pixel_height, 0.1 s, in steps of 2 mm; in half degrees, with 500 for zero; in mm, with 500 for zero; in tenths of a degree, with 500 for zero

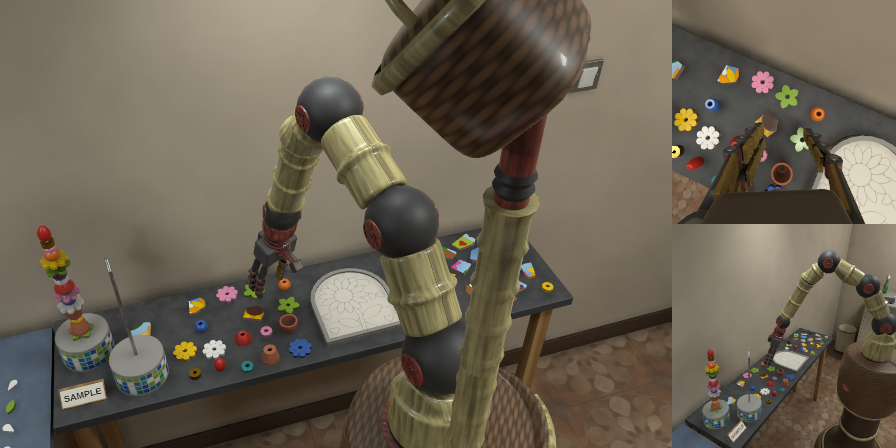R -182 1196 1206, -20 96 20, 73 0 69, 63. Base. Camera 2047, -1 64 77, 100 1 0

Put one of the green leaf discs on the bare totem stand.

R281286409497513496500 B500500500
